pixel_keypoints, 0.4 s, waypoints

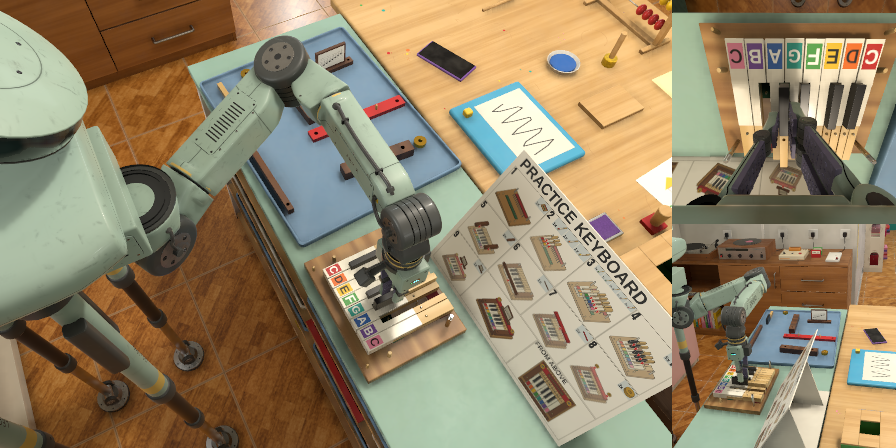R 109 123 1006, 0 51 86, -46 -76 46, 11. Base. Camera 1012, 0 -51 -86

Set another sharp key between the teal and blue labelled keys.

R563556509560607511554593506 B500500500
